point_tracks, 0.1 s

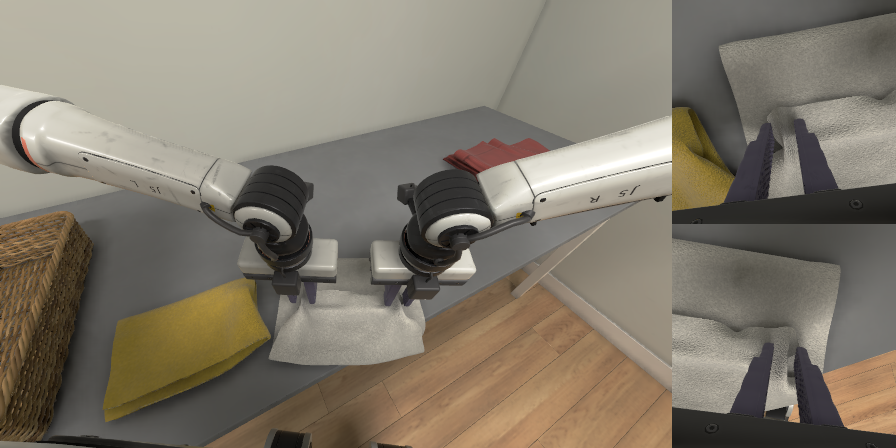R 115 137 448, 1 59 81, 100 1 -2, 24. L -62 134 452, 1 59 81, 100 4 -3, 24. Base. Head 6 46. Camera 1235, 0 -70 -72
0: (413.2, 268.8, 0.351)
1: (384.9, 296.7, 0.448)
2: (408.6, 297.0, 0.448)
10: (292.4, 265.3, 0.356)
11: (313.6, 294.7, 0.452)
12: (290.2, 293.6, 0.453)
base: (0.000, 0.000, 0.000)
head: (0.099, 0.799)

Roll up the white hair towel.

0: (414.3, 267.0, 0.348)
1: (385.2, 295.5, 0.446)
2: (409.0, 295.7, 0.445)
10: (291.3, 263.3, 0.353)
11: (313.2, 293.3, 0.449)
12: (289.6, 292.2, 0.450)
